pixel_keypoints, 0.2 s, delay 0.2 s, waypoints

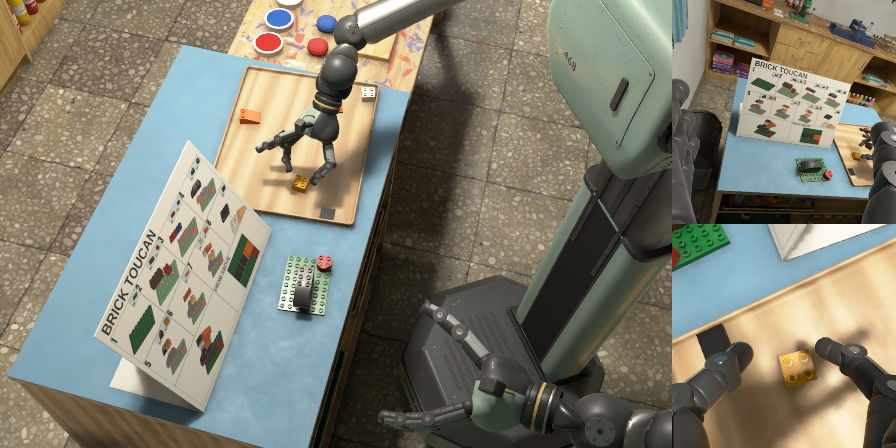R -73 -113 1616, -34 87 37, -85 -45 27, 45, tips 0 -32 145, 23 102 129, 0 31 146, -23 103 129. L 100 181 952, -88 -22 41, 35 -90 26, 126, tips 0 76 145, 23 -74 147, 0 -74 147, -23 -74 147. Base. Camera 2166, 2 -53 -85

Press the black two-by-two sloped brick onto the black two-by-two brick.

R475300535466383532441360534t500500499i500500501m500499500r500500500 L669754500 B500500500
